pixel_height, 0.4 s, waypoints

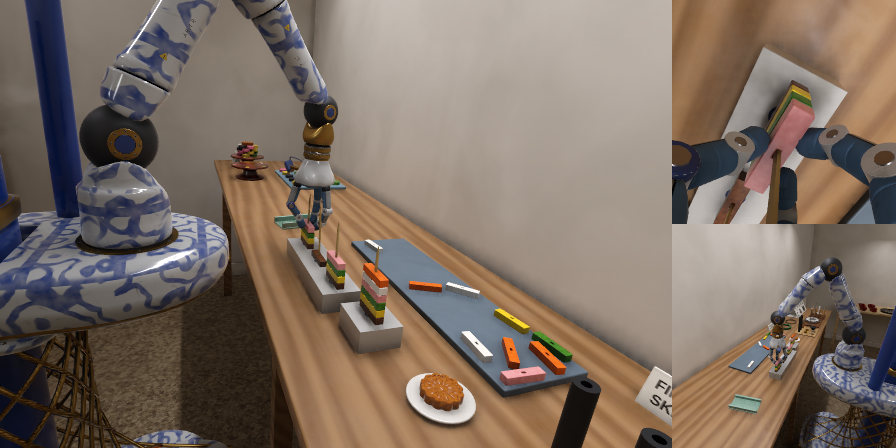R -38 287 882, -3 100 -1, 96 3 29, 20, tips 0 -19 147, 15 8 146, -16 9 146. Base. Camera 383, 2 31 95, 100 -7 0

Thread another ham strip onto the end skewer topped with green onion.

R310220097500500500507t500496500i503501500m498501500 B500500500
